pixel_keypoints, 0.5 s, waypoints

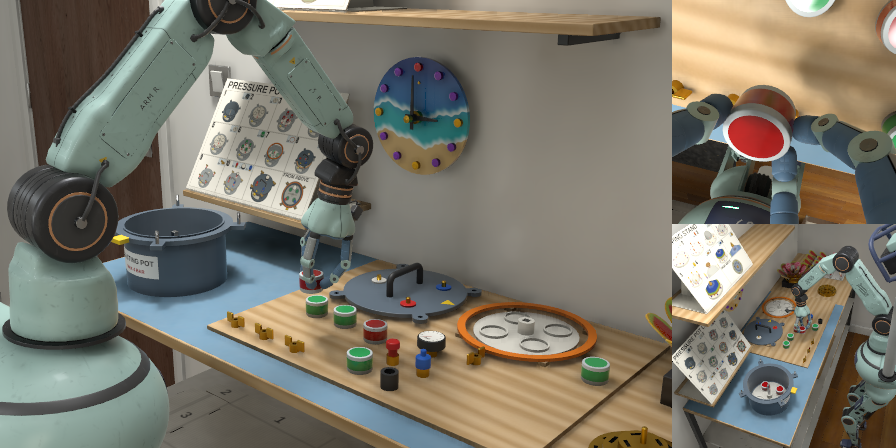R -34 98 1486, -20 94 26, 46 33 -83, 34, tips 0 -46 147, 12 7 148, -12 8 148. Base. Camera 658, 0 -96 -29

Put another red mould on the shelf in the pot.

R418435571404517566411529575t500503500i498498499m502498499 B500500500
